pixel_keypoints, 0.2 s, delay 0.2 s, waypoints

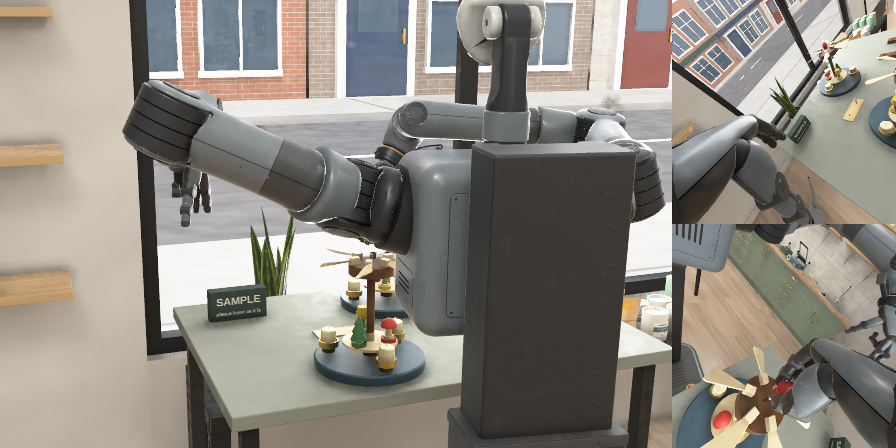R 66 20 1614, -1 97 25, -77 15 -62, 10, tips 17 32 124, 25 60 125, 6 58 125, -13 42 58. L -262 -22 1573, 0 97 24, -10 24 -97, 96, tips 17 10 123, 29 -103 124, 6 -103 124, -13 -40 66. Base. Camera 670, 1 -97 -24

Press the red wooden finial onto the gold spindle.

R539434505539526501531527505t501506499i500497499m500496498r500500500 L355385500350492500366471500t500500500i500500500m500500500r500499499 B500500500
